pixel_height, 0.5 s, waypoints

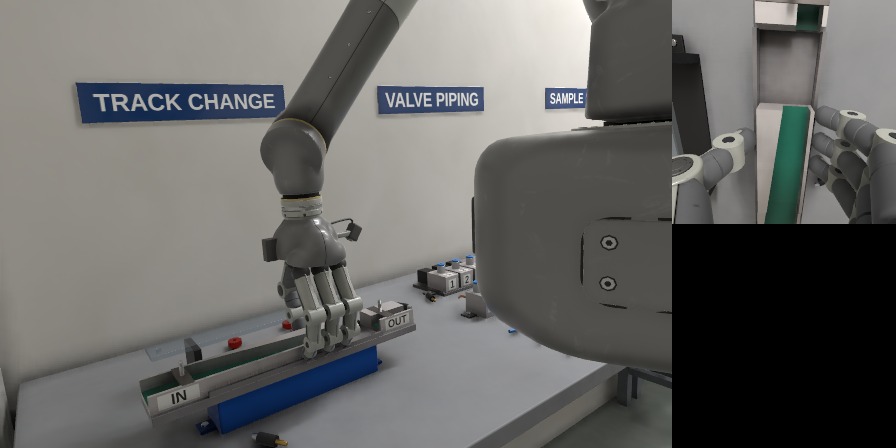R -55 272 651, 0 100 -1, 55 -1 -84, 59, tips 0 -42 175, 30 40 178, 0 40 178, -30 40 178. Base. Camera 361, -1 17 99, 100 7 0

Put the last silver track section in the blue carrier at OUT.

R316317107500507500507t500497500i500502500m500502500r500502500 B500500500
